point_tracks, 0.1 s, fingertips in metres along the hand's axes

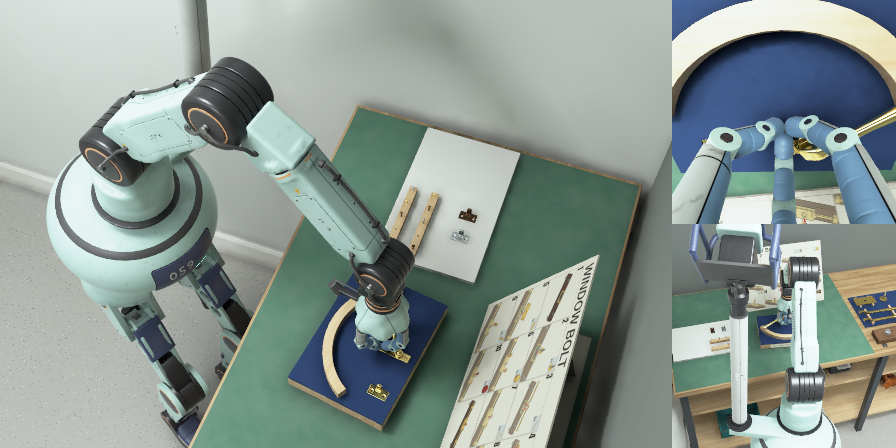R 79 206 1662, 2 55 83, 87 -42 26, 3, tips 0 -9 147, 9 5 147, -8 5 147. Base. Camera 1550, -2 -56 -83
0: (381.5, 307.5, 1.562)
1: (374.5, 343.3, 1.659)
2: (385.5, 337.4, 1.665)
3 thumb: (0.000, -0.009, 0.147)
4 index: (0.009, 0.005, 0.147)
5 middle: (-0.008, 0.005, 0.147)
base: (0.000, 0.000, 0.000)

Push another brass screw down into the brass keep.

0: (380.6, 307.8, 1.566)
1: (374.2, 343.1, 1.663)
2: (383.9, 338.0, 1.668)
3 thumb: (0.000, -0.005, 0.147)
4 index: (0.004, 0.002, 0.147)
5 middle: (-0.003, 0.002, 0.147)
